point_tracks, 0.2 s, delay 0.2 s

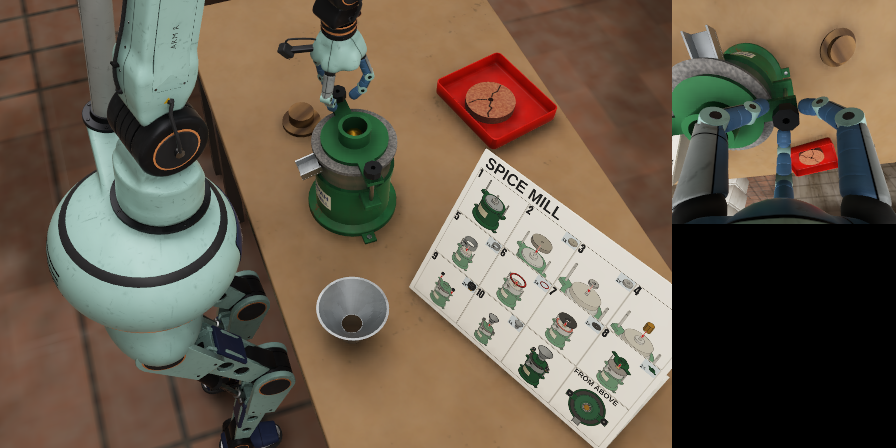R 4 -234 1478, 0 58 82, 37 -76 54, 39, tips 0 -28 146, 24 14 146, -23 13 147. Base. Camera 1275, 0 -58 -82
0: (337.7, 42.0, 1.380)
1: (331.2, 103.7, 1.462)
2: (343.2, 81.8, 1.493)
3: (0.000, -0.028, 0.146)
4: (0.024, 0.014, 0.146)
5: (-0.023, 0.013, 0.147)
base: (0.000, 0.000, 0.000)

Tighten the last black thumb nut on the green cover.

0: (337.7, 41.3, 1.381)
1: (344.8, 102.6, 1.464)
2: (329.7, 81.5, 1.494)
4: (0.023, 0.013, 0.147)
5: (-0.024, 0.014, 0.147)
